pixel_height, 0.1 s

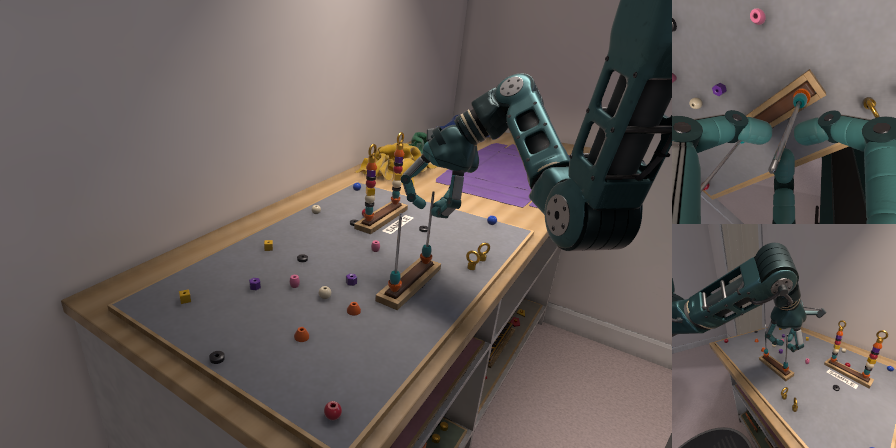R 182 370 806, -24 97 -5, 94 21 -27, 21, tips 0 -20 137, 16 9 137, -15 9 137. Base. Camera 510, 1 44 90, 100 -2 0

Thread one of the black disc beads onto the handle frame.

R430185193501496498521t500488501i511507501m488507501 B500500500
